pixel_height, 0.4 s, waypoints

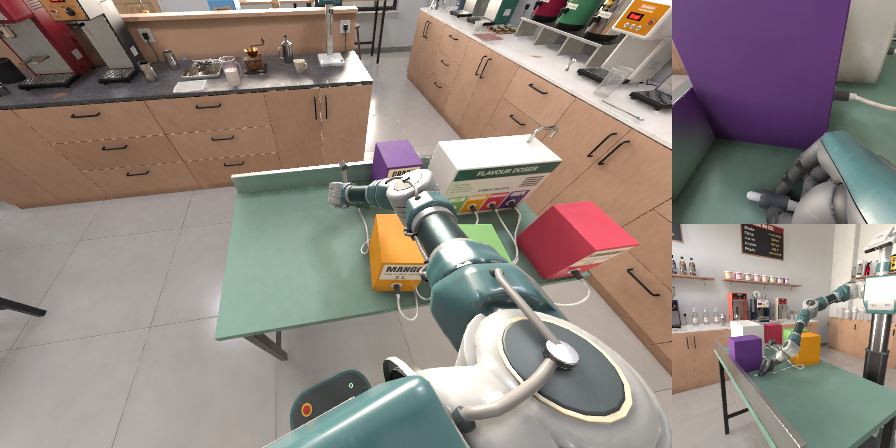R 98 679 657, -8 80 60, 100 6 5, 2, tips 15 34 123, 16 59 124, 7 44 65, -10 41 58, -21 40 53. Base. Camera 692, 0 80 61, 100 0 0

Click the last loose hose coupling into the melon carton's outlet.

R360196037499505500498t502513496i503487495m500501498r499501499l500501499 B500500500
